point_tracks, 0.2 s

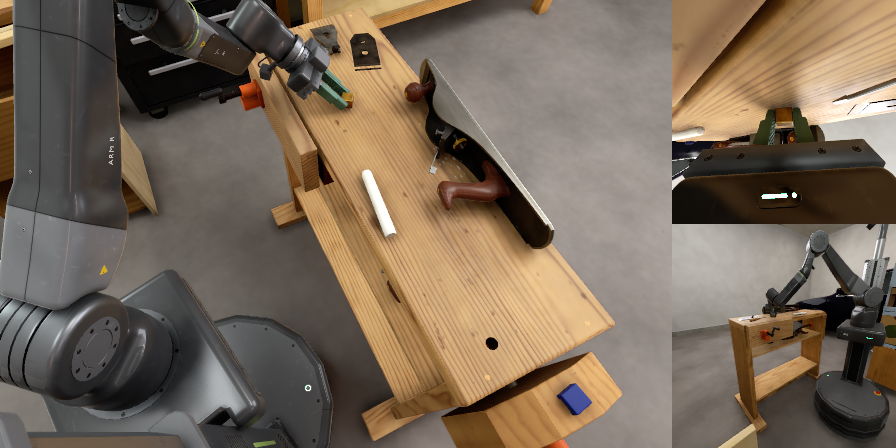R 13 -269 826, 71 44 55, 17 -87 47, 25. Camera 1456, -1 -47 -88
0: (297.9, 59.3, 0.760)
1: (339.2, 104.4, 0.815)
2: (342.7, 89.5, 0.836)

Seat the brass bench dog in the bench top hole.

0: (298.0, 60.0, 0.762)
1: (338.3, 108.7, 0.812)
2: (343.4, 86.8, 0.843)
